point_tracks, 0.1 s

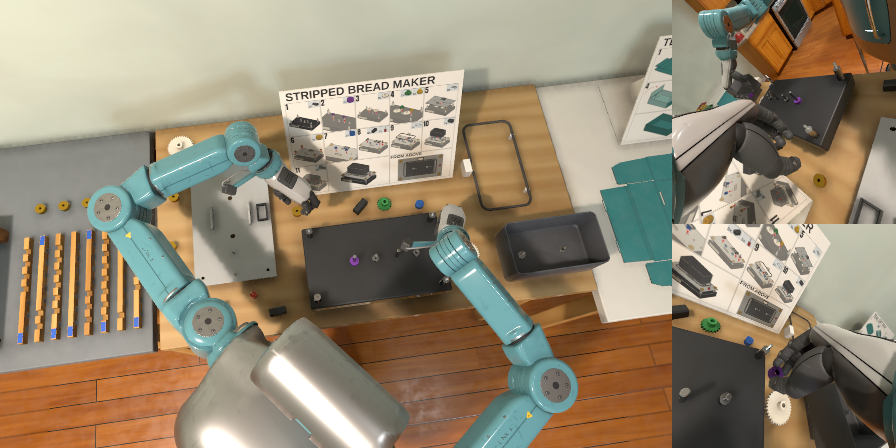R 245 18 1127, 0 31 95, 37 -88 29, 13, tips 15 32 124, 24 61 126, 6 58 125. L -92 -46 1124, 0 32 95, -93 -36 12, 28, tips 15 -26 124, 24 -69 125, 6 -68 125. Base. Camera 1195, 0 -32 -95
0: (452.3, 213.6, 1.013)
1: (438.4, 236.9, 1.123)
2: (442.8, 224.3, 1.132)
3: (0.015, 0.032, 0.124)
4: (0.024, 0.061, 0.126)
5: (0.006, 0.058, 0.125)
10: (290.7, 182.7, 1.010)
11: (285.8, 199.6, 1.127)
12: (304.8, 206.8, 1.121)
13: (0.015, -0.026, 0.124)
14: (0.024, -0.069, 0.125)
15: (0.006, -0.068, 0.125)
base: (0.000, 0.000, 0.000)

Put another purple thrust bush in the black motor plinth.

0: (433.5, 226.6, 1.001)
1: (422.0, 246.7, 1.112)
2: (424.8, 238.9, 1.118)
3: (0.017, 0.045, 0.121)
4: (0.022, 0.052, 0.123)
5: (0.006, 0.053, 0.123)
10: (290.7, 182.7, 1.010)
11: (285.9, 199.5, 1.127)
12: (304.7, 206.8, 1.121)
13: (0.015, -0.025, 0.124)
